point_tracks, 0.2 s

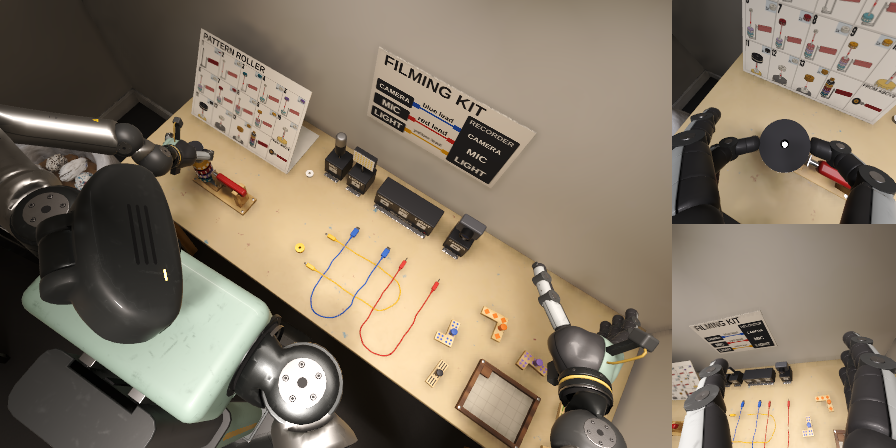R 378 115 641, 38 -60 70, 84 54 2, 126, tips 0 -75 145, 23 74 147, 0 74 147, -23 74 147. L -412 -218 1205, 8 -29 95, 97 23 -1, 49, tips 0 35 133, 23 -77 145, 0 -32 132, -23 -78 145. Base. Camera 1217, 4 -39 -92
0: (582.2, 362.5, 0.556)
1: (539.7, 271.9, 0.639)
2: (617.6, 322.8, 0.642)
3: (0.000, -0.075, 0.145)
4: (0.023, 0.074, 0.147)
5: (0.000, 0.074, 0.147)
6: (-0.023, 0.074, 0.147)
10: (175.5, 153.5, 1.091)
11: (205.2, 150.8, 1.205)
12: (182.2, 145.5, 1.206)
13: (0.000, 0.035, 0.133)
14: (0.023, -0.077, 0.145)
15: (0.000, -0.032, 0.132)
16: (-0.023, -0.078, 0.145)
base: (0.000, 0.000, 0.000)

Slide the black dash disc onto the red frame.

0: (582.2, 362.5, 0.557)
1: (539.7, 271.9, 0.639)
2: (617.6, 322.8, 0.642)
10: (176.1, 154.3, 1.094)
11: (203.2, 151.0, 1.208)
12: (185.4, 146.9, 1.209)
13: (0.000, 0.028, 0.130)
14: (0.023, -0.078, 0.145)
15: (0.000, -0.023, 0.129)
